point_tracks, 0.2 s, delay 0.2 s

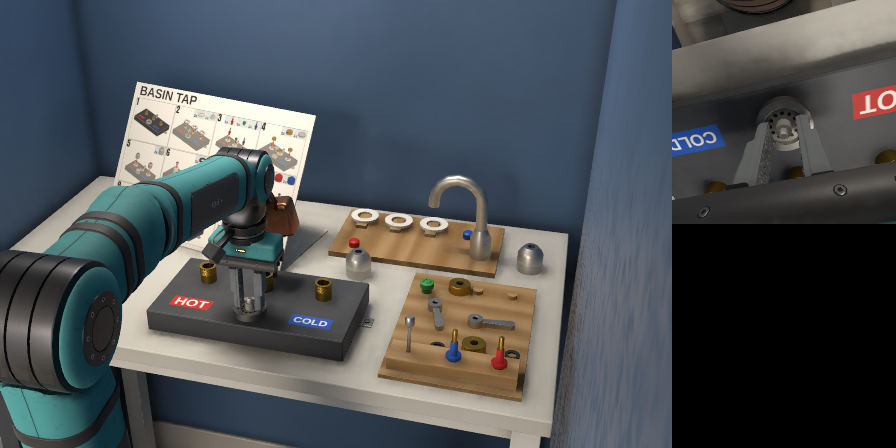R -142 124 1397, 0 88 47, -96 -13 24, 25. Camera 837, 0 -88 -47
0: (244.5, 234.8, 1.340)
1: (261.2, 300.8, 1.392)
2: (235.7, 296.7, 1.403)

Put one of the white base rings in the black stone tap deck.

0: (256.8, 203.2, 1.342)
1: (272.7, 270.8, 1.391)
2: (247.9, 266.0, 1.405)
